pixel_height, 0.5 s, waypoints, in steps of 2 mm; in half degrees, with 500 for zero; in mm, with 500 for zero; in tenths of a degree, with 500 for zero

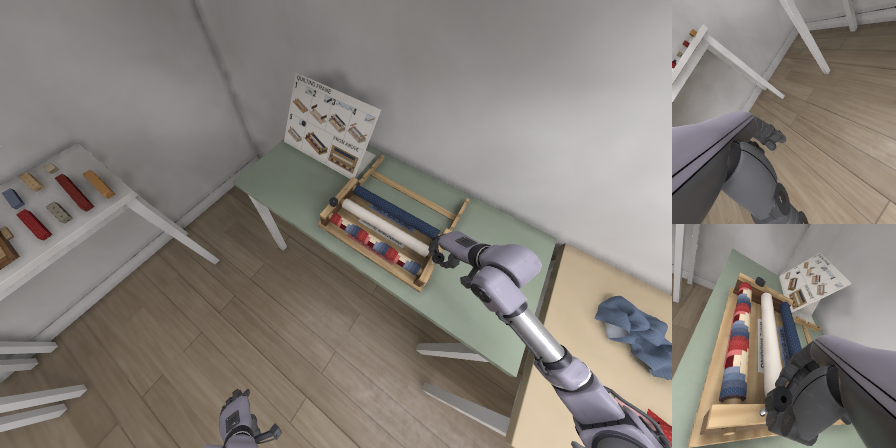R 313 649 234, 0 100 0, -41 0 91, 27, tips 16 25 124, 22 67 125, 5 67 125, -12 43 55, -28 41 50. L -250 844 -181, -1 97 -26, 58 -20 -79, 96, tips 15 12 123, 26 -105 124, 5 -106 125, -16 -106 122, -40 -102 103. Base. Camera 1597, 0 88 47, 100 0 0

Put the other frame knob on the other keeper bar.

R436257468501500500485t502515496i499493498m500492497r500500500l500500500
